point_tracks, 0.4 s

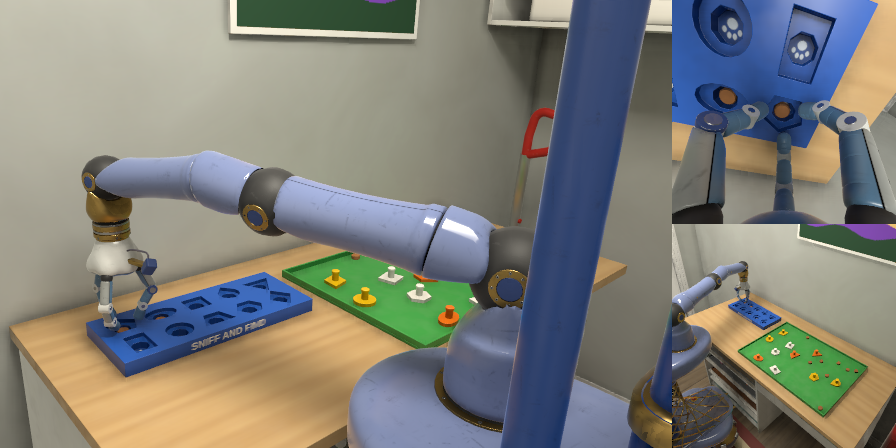R -382 163 1039, -2 95 31, -89 13 -43, 39, tips 0 -28 147, 23 14 146, -24 14 146. Base. Camera 553, 5 -95 -32
0: (113.3, 251.5, 1.002)
1: (137.3, 311.5, 1.052)
2: (102.7, 317.9, 1.026)
3: (0.000, -0.028, 0.147)
4: (0.023, 0.014, 0.146)
5: (-0.024, 0.014, 0.146)
base: (0.000, 0.000, 0.000)

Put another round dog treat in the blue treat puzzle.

0: (114.8, 250.3, 1.001)
1: (146.1, 309.6, 1.053)
2: (99.2, 319.0, 1.019)
3: (0.000, -0.038, 0.147)
4: (0.033, 0.019, 0.146)
5: (-0.033, 0.019, 0.146)
